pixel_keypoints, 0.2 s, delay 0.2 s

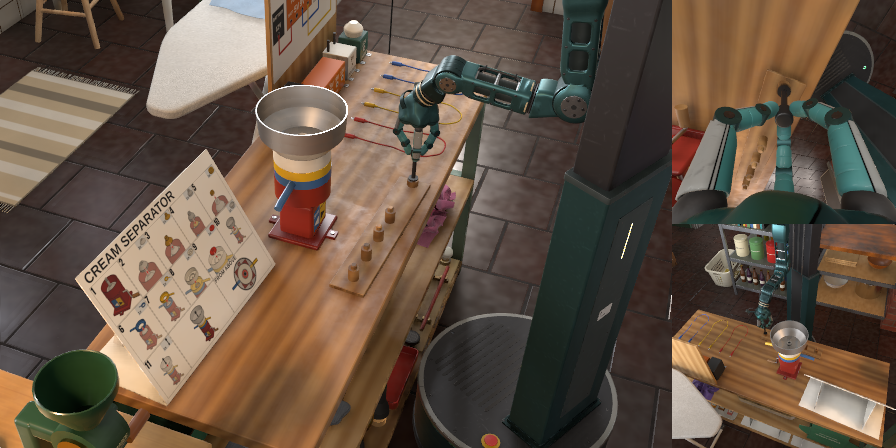R 187 -170 2023, -1 76 65, 84 36 -41, 16, tips 0 -16 152, 14 8 151, -14 8 152. Base. Camera 1290, 1 -76 -65

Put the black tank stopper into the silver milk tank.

R582314493574377492583382494t500514493i482490489m517490489 B500500500
